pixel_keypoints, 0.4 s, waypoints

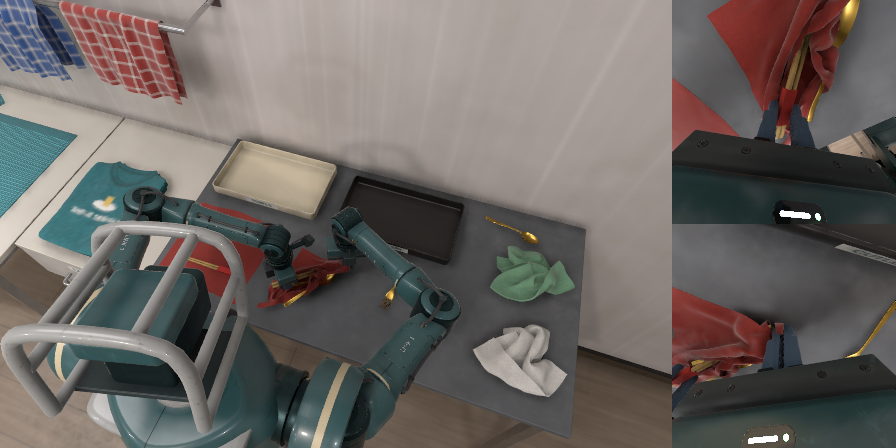R 36 112 1232, 4 56 83, 100 -10 1, 3. L -136 155 1207, 3 55 83, 37 77 -52, 17. Base. Camera 1122, -3 -56 -83

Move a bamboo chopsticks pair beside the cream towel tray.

R511525500506559500517558500 L442553499450590502446578498 B500500500
